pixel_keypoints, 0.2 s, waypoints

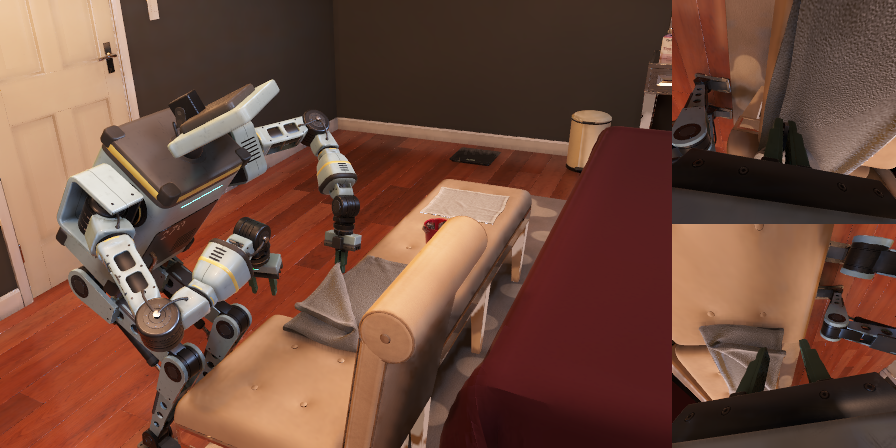R -191 173 1700, 7 72 70, -98 -8 18, 43. L 14 147 2077, -8 98 19, 88 16 -44, 6. Camera 1546, -4 -91 -42

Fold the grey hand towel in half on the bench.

R421550500 L512495512512549514507548511
